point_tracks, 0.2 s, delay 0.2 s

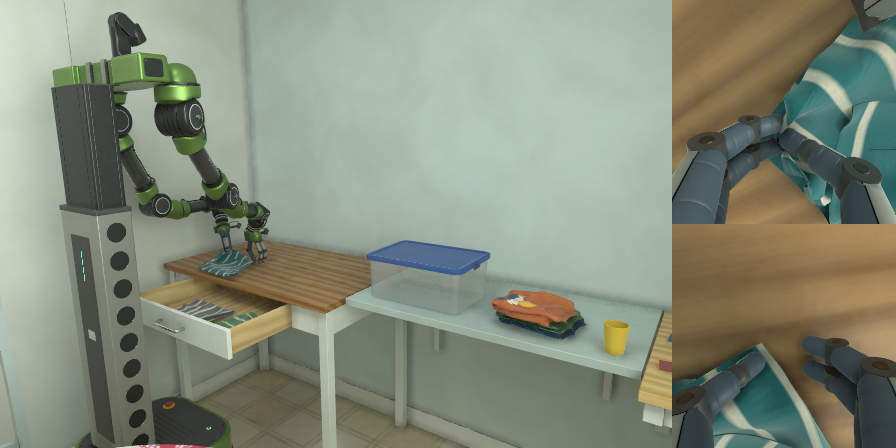R -364 163 2269, 14 97 21, 74 4 -67, 32, tips 0 -25 145, 12 24 146, -12 23 146. L -510 130 2318, 13 94 32, 25 29 -93, 0, tips 0 5 141, 12 -9 145, -12 -8 145. Base. Camera 1400, -2 -98 -20
0: (252.1, 233.1, 2.244)
1: (253.0, 257.6, 2.286)
2: (260.1, 258.5, 2.252)
3: (0.000, -0.025, 0.145)
4: (0.012, 0.024, 0.146)
5: (-0.012, 0.023, 0.146)
10: (222.2, 226.7, 2.279)
11: (227.6, 251.1, 2.308)
12: (227.4, 249.6, 2.327)
13: (0.000, 0.005, 0.141)
14: (0.012, -0.009, 0.145)
15: (-0.012, -0.008, 0.145)
base: (0.000, 0.000, 0.000)

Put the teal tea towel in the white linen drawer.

0: (255.8, 233.8, 2.237)
1: (256.8, 258.3, 2.279)
2: (264.0, 259.2, 2.244)
3: (0.000, -0.026, 0.146)
5: (-0.012, 0.024, 0.146)
10: (226.9, 229.2, 2.273)
11: (232.3, 253.6, 2.302)
12: (232.0, 252.1, 2.321)
13: (0.000, -0.011, 0.132)
14: (0.012, 0.006, 0.138)
15: (-0.012, 0.007, 0.137)
